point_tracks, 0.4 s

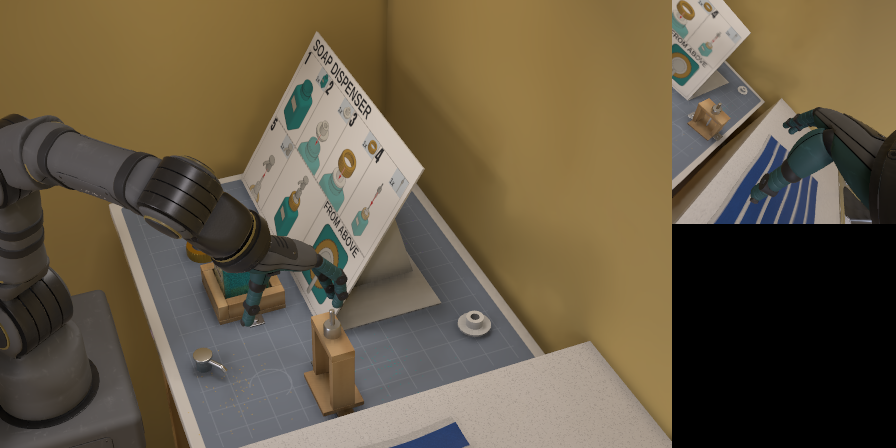R -48 90 1107, 1 78 63, 94 -23 27, 81, tips 13 -10 103, 20 89 104, 5 90 105. Base. Camera 1069, -1 -78 -63
0: (285.9, 219.2, 1.032)
1: (246.3, 317.3, 1.094)
2: (334.1, 294.1, 1.120)
3: (0.013, -0.010, 0.103)
4: (0.020, 0.089, 0.104)
5: (0.005, 0.090, 0.105)
base: (0.000, 0.000, 0.000)

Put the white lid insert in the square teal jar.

0: (301.8, 219.4, 1.054)
1: (269.5, 314.4, 1.117)
2: (341.0, 294.0, 1.141)
3: (0.013, 0.001, 0.104)
4: (0.020, 0.075, 0.105)
5: (0.005, 0.078, 0.105)
